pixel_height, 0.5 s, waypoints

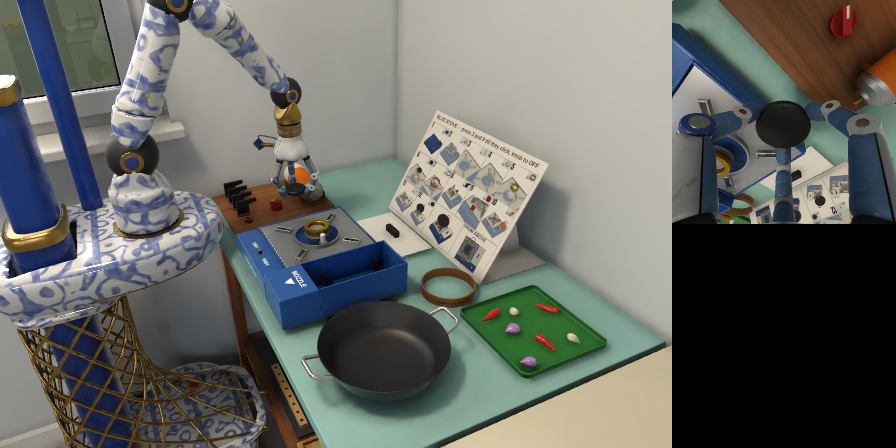R -134 612 1269, 0 100 1, 75 -1 66, 53, tips 0 -35 146, 29 16 146, -30 17 146. Base. Camera 738, -2 50 87, 100 5 0

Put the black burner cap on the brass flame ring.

R313212125500477501485t500509497i487493496m513493496 B500500500
